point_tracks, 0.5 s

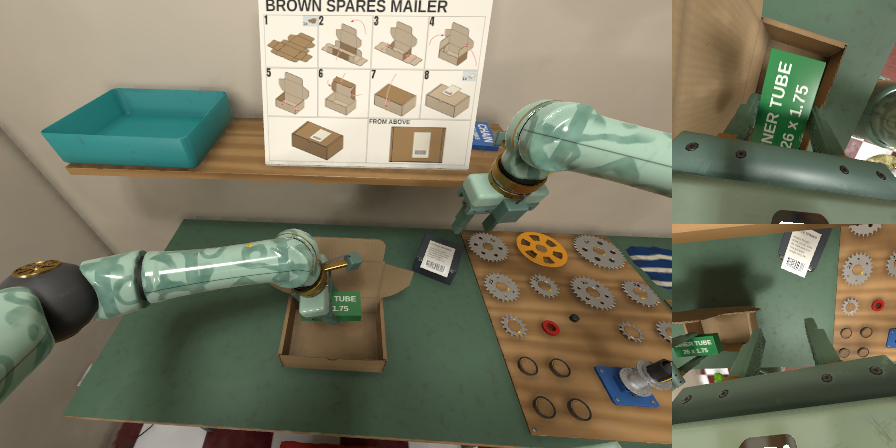R 255 2 520, -3 53 85, 99 -7 8, 50. L -7 173 599, 30 57 76, 3 79 -61, 57. Base. Head -6 45. Camera 736, 0 -70 -71
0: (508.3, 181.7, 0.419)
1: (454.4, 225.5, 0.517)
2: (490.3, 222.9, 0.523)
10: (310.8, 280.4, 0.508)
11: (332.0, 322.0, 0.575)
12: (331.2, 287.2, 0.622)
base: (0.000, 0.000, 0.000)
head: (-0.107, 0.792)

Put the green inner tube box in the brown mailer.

0: (508.3, 181.7, 0.419)
1: (454.4, 225.5, 0.518)
2: (490.3, 222.9, 0.523)
10: (313.2, 294.1, 0.554)
11: (332.1, 328.4, 0.625)
12: (332.6, 301.0, 0.664)
